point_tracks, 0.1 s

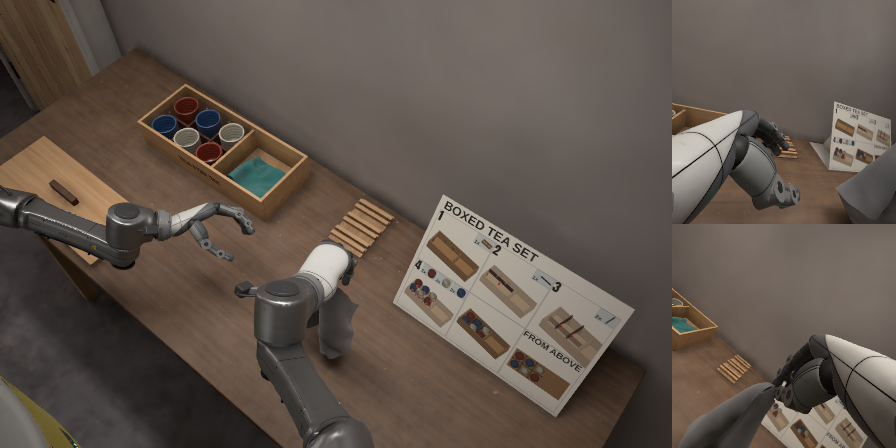R -8 93 1113, 17 33 93, 47 -86 22, 0, tips 18 46 133, 26 59 136, 6 57 134, -11 53 131. L -211 39 1337, 76 61 24, -52 78 -34, 55, tips 13 -15 134, 25 -86 136, 6 -86 136, -11 -87 131. Base. Camera 1300, -2 -56 -83
0: (317.4, 256.4, 1.001)
1: (327.7, 279.7, 1.111)
2: (332.9, 269.9, 1.115)
3: (0.018, 0.046, 0.133)
4: (0.026, 0.059, 0.136)
5: (0.006, 0.057, 0.134)
6: (-0.011, 0.053, 0.131)
10: (191.7, 207.0, 1.309)
11: (226.8, 255.1, 1.324)
12: (246.8, 227.6, 1.350)
13: (0.013, -0.015, 0.134)
14: (0.025, -0.086, 0.136)
15: (0.006, -0.086, 0.136)
16: (-0.011, -0.087, 0.131)
base: (0.000, 0.000, 0.000)

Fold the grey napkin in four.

0: (311.6, 246.6, 0.998)
1: (323.6, 270.3, 1.108)
2: (329.5, 260.4, 1.112)
3: (0.019, 0.056, 0.129)
4: (0.024, 0.051, 0.132)
5: (0.006, 0.055, 0.133)
10: (191.7, 207.0, 1.309)
11: (226.8, 255.1, 1.324)
12: (246.9, 227.6, 1.350)
13: (0.012, -0.015, 0.134)
